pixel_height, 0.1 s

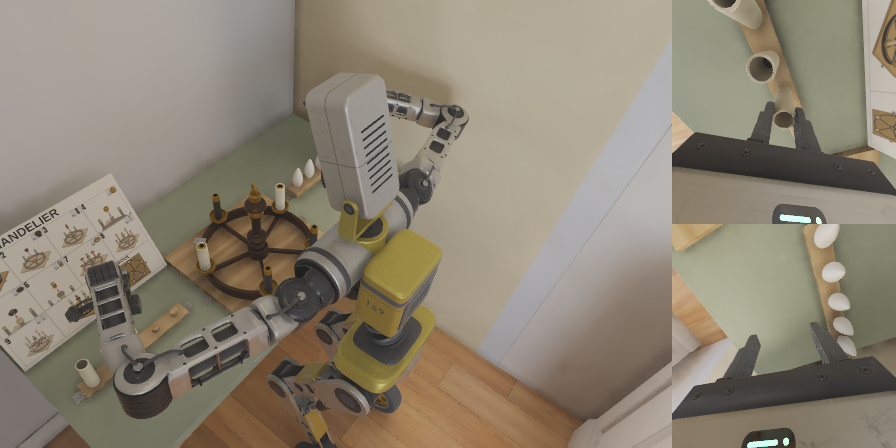R 109 963 1186, 0 100 1, -68 0 74, 71. L -406 1054 585, 0 100 0, -30 0 95, 27. Base. Camera 1147, 6 74 67, 100 -8 0

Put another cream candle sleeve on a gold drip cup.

R345150184 L131320119500500500490 B500500500
